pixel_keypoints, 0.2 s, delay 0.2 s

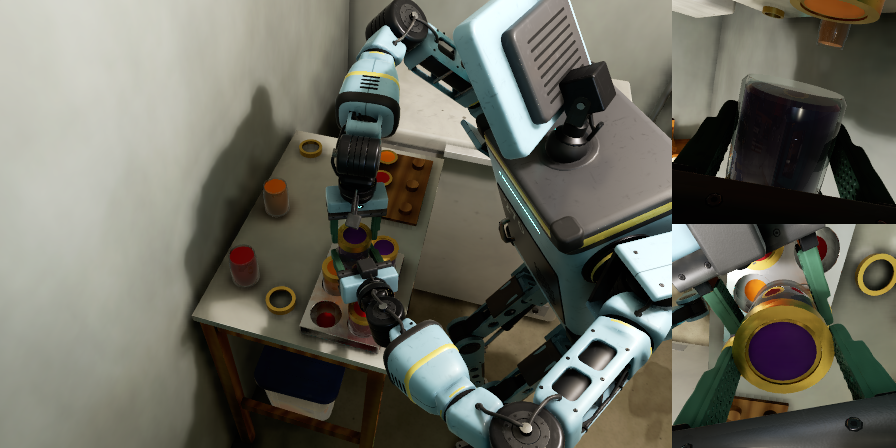R 37 21 1059, -1 66 75, -99 8 -9, 69. L 35 59 1106, -28 -57 78, -96 20 -20, 67. Base. Camera 1054, 1 -67 -74

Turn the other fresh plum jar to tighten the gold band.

R520451500536512499499516501 L534595500488550496542531503
